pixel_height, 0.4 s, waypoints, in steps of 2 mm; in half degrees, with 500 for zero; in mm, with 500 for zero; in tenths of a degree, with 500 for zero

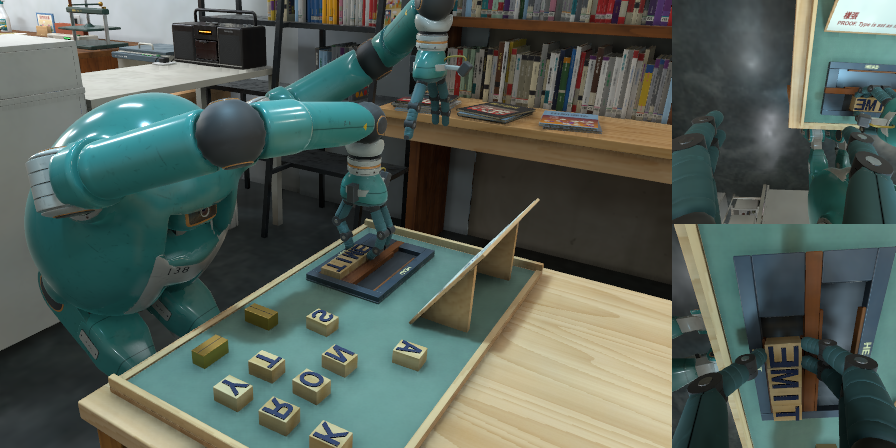R 55 462 989, 1 100 -1, 83 -1 -55, 36, tips 0 -27 145, 12 26 147, -12 26 147. L 185 269 1158, 0 100 0, -55 0 -83, 126, tips 0 75 145, 12 -74 147, -12 -74 147. Base. Camera 1242, 1 39 92, 100 -1 0

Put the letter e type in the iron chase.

R361241394500500500514t500490500i500510500m500509500 L425124487 B500500500
